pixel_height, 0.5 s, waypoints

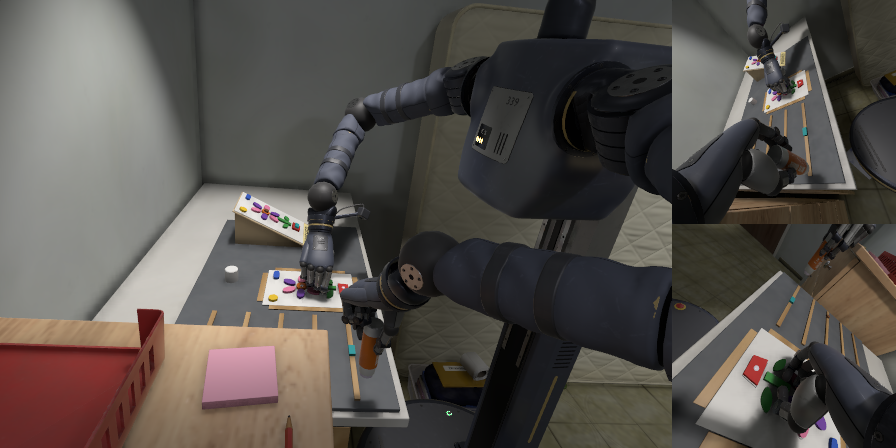R 14 520 793, 0 100 5, 2 5 -100, 2, tips 18 34 106, 19 57 108, 7 44 69, -10 41 61, -22 40 55. L 94 398 481, 0 100 0, 43 0 -90, 22, tips 15 -30 124, 24 -67 126, 6 -67 125, -10 -43 56, -22 -42 51. Base. Camera 531, 4 40 92, 100 -9 0

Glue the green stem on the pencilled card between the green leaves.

R322283026500500500510t500495500i499508500m500500502r500499503l501499503 L372338133500500500485t503474490i497514496m500512496r500500500l500500500 B500500500
